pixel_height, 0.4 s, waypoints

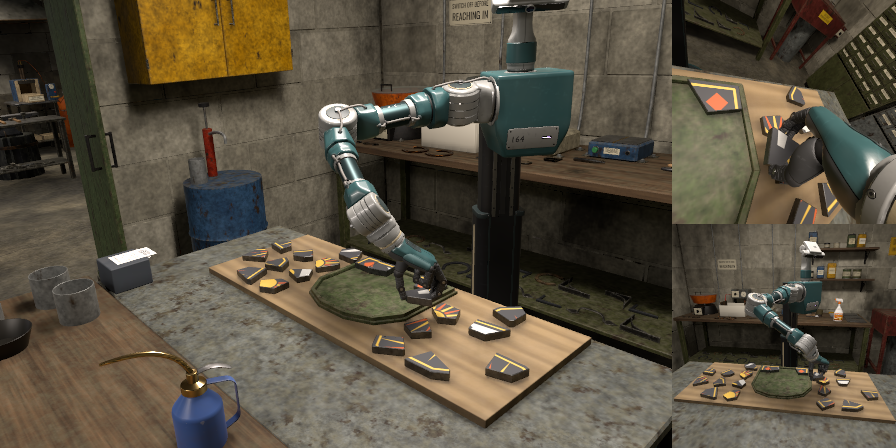R 151 550 1111, -1 100 -1, 100 1 -1, 48, tips 15 15 124, 24 78 125, 7 78 125, -10 42 56, -22 42 51. Base. Camera 636, -2 32 95, 100 6 0

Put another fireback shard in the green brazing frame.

R386269086501559499486t504538489i498480496m499480494r500499501l500500500 B500500500
